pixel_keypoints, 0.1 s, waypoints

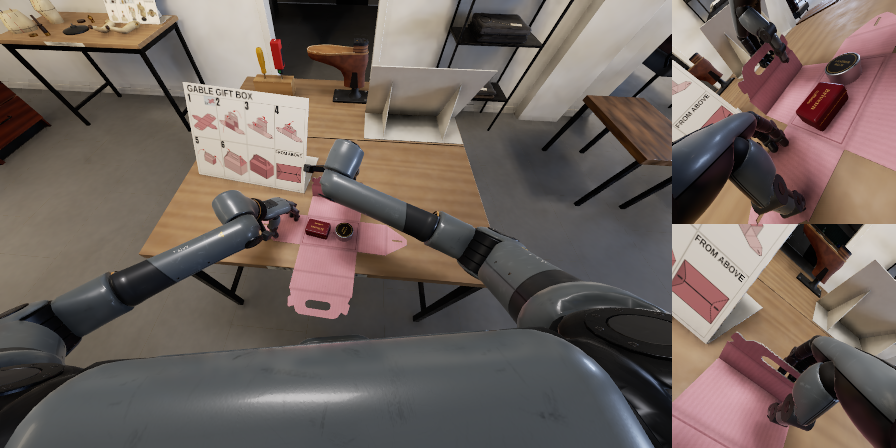R 18 -114 719, 0 60 80, 15 -79 59, 41, tips 17 20 124, 26 77 125, 6 78 125, -15 76 121. L -163 3 721, 0 53 85, -58 70 -43, 68, tips 16 -4 123, 27 -87 125, 6 -90 124, -16 -90 121. Base. Head -4 58. Camera 628, 0 -53 -85

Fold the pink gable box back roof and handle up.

R506398511503453513506437505t500505500i499493500m500500500r500501500 L441469513438519508459487514t501499500i500498500m500501500r500500500 B500500500 E500500
